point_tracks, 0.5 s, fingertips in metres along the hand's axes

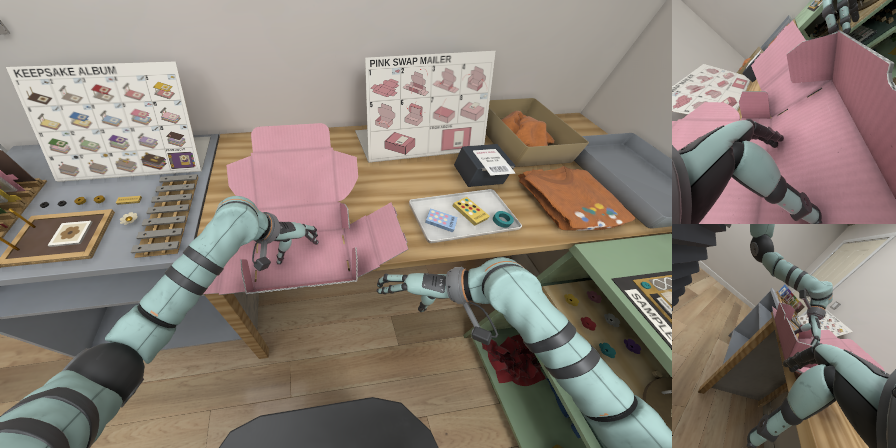R 138 158 572, -28 52 80, -89 -45 -2, 81, tips 12 -10 103, 17 87 105, 3 90 105. L -93 64 658, 1 61 79, -81 47 -35, 81, tips 13 11 103, 18 -90 104, 3 -90 105. Base. Head -8 43. Camera 1350, 2 -63 -78
0: (432.5, 276.9, 0.476)
1: (421.1, 307.7, 0.573)
2: (379.0, 286.8, 0.571)
3 thumb: (0.012, -0.010, 0.103)
4 index: (0.017, 0.087, 0.105)
5 middle: (0.003, 0.090, 0.105)
10: (289.9, 218.6, 0.563)
11: (278.6, 259.8, 0.641)
12: (314.1, 239.2, 0.676)
13 thumb: (0.013, 0.011, 0.103)
14 index: (0.018, -0.090, 0.104)
15 middle: (0.003, -0.090, 0.105)
base: (0.000, 0.000, 0.000)
head: (-0.140, 0.753)

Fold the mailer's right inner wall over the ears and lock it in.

0: (385.7, 292.8, 0.447)
1: (389.0, 322.9, 0.542)
2: (343.6, 301.0, 0.550)
4 index: (0.017, 0.089, 0.104)
5 middle: (0.003, 0.089, 0.106)
10: (258.7, 184.6, 0.521)
11: (254.6, 234.7, 0.592)
12: (288.1, 224.5, 0.611)
13 thumb: (0.012, -0.005, 0.104)
14 index: (0.017, -0.071, 0.105)
15 middle: (0.003, -0.071, 0.105)
